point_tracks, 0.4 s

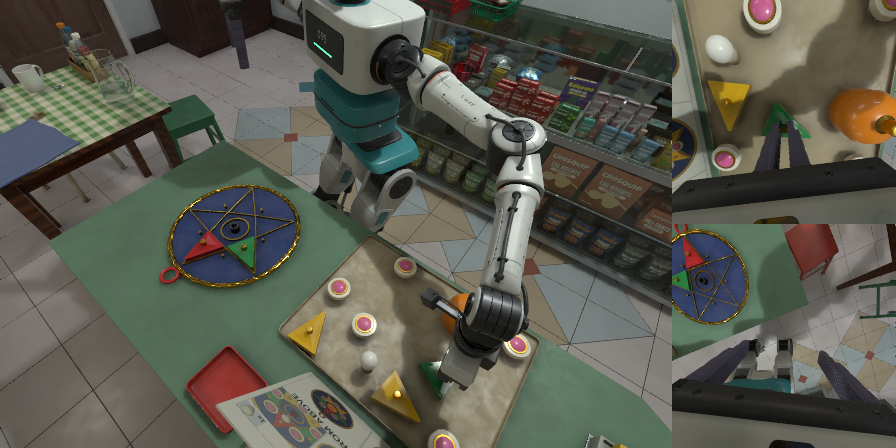R -263 -468 919, -1 64 77, -34 -72 60, 128. L 216 288 661, 0 64 77, 55 -64 54, 13. Base. Camera 731, 1 -64 -77
0: (228.2, 1.1, 0.827)
1: (243.4, 63.4, 0.874)
2: (234.3, 40.7, 0.963)
10: (463.1, 347.8, 0.569)
11: (448.2, 362.3, 0.670)
12: (442.0, 376.9, 0.653)
base: (0.000, 0.000, 0.000)

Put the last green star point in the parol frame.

10: (466.4, 342.9, 0.553)
11: (449.5, 361.2, 0.651)
12: (445.6, 370.4, 0.640)
